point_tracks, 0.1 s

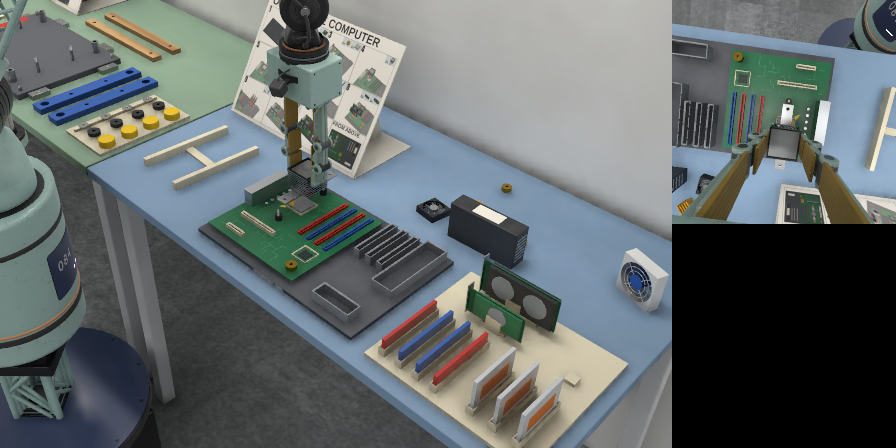R -58 -113 1541, -1 79 61, -71 -43 56, 55. Base. Camera 1744, 1 -79 -61
0: (304.3, 111.7, 1.468)
1: (318.7, 172.9, 1.520)
2: (292.5, 158.0, 1.562)
base: (0.000, 0.000, 0.000)

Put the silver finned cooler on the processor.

0: (303.7, 111.9, 1.467)
1: (316.4, 172.2, 1.522)
2: (293.6, 159.2, 1.558)
